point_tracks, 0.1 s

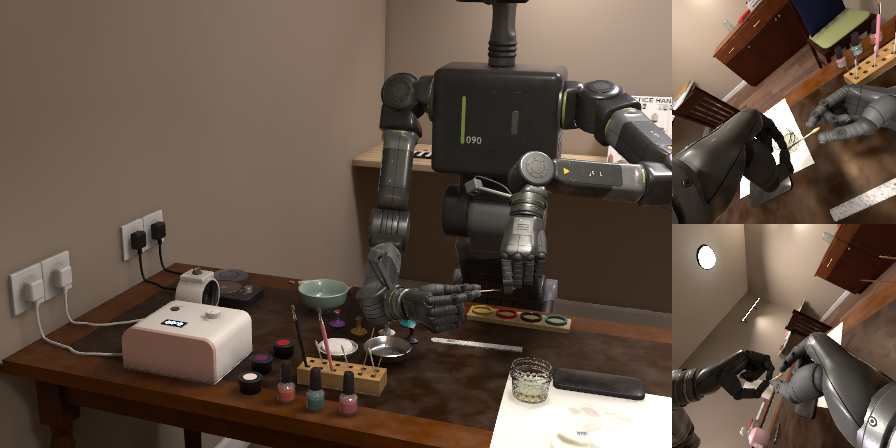R 247 122 1441, 94 -24 -22, -15 26 -95, 5, tips 15 33 125, 15 61 126, 6 44 74, -10 40 66, -21 39 59. L 311 123 1423, 0 96 27, 29 -26 92, 0, tips 18 -38 107, 19 -53 108, 7 -45 64, -10 -42 58, -22 -41 52. Base. Camera 662, 0 -96 -28
0: (407.6, 305.6, 1.467)
1: (471.7, 288.4, 1.452)
2: (471.9, 293.2, 1.429)
3: (0.015, 0.033, 0.125)
4: (0.015, 0.061, 0.126)
5: (0.006, 0.044, 0.074)
6: (-0.010, 0.040, 0.066)
7: (-0.021, 0.039, 0.059)
10: (513.9, 227.2, 1.391)
11: (510.1, 290.1, 1.433)
12: (509.0, 293.9, 1.414)
13: (0.018, -0.038, 0.107)
14: (0.019, -0.053, 0.108)
15: (0.007, -0.045, 0.064)
16: (-0.010, -0.042, 0.058)
17: (-0.022, -0.041, 0.052)
base: (0.000, 0.000, 0.000)

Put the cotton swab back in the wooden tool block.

0: (409.2, 305.4, 1.466)
1: (473.4, 288.4, 1.452)
2: (473.5, 293.2, 1.428)
4: (0.015, 0.062, 0.126)
10: (514.0, 227.1, 1.391)
11: (510.2, 290.0, 1.432)
12: (509.2, 293.8, 1.414)
13: (0.018, -0.040, 0.106)
14: (0.020, -0.048, 0.105)
16: (-0.010, -0.041, 0.058)
17: (-0.021, -0.041, 0.052)
